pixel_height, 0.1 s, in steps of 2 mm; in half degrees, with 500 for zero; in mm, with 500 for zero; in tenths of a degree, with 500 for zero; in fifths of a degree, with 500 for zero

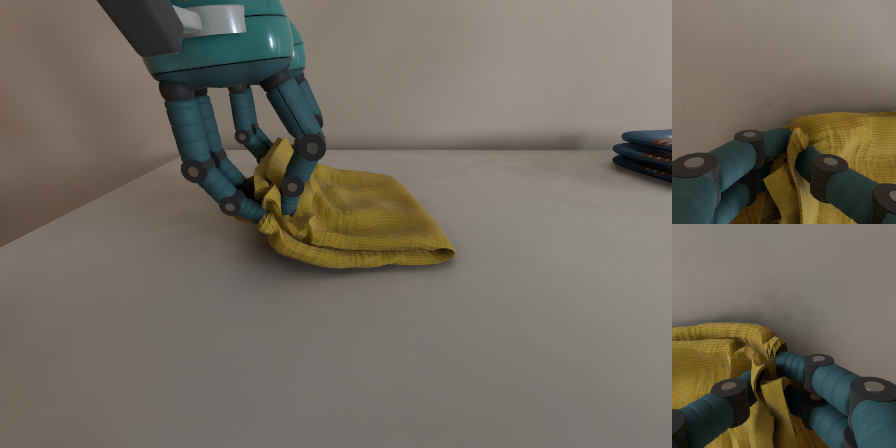R -60 90 205, 11 99 4, -99 12 -4, 3, tips 0 -18 145, 12 2 145, -12 0 146. L -66 89 343, 10 98 16, 99 -11 5, 0, tips 0 13 144, 12 -2 146, -12 -5 145. Base. Head 0 29. Camera 947, 0 48 88, 100 0 0

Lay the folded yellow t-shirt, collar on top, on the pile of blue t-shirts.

R263195431500500501497t500515494i500490495m500489494 L285152431500500501500t500485493i500510495m500509495
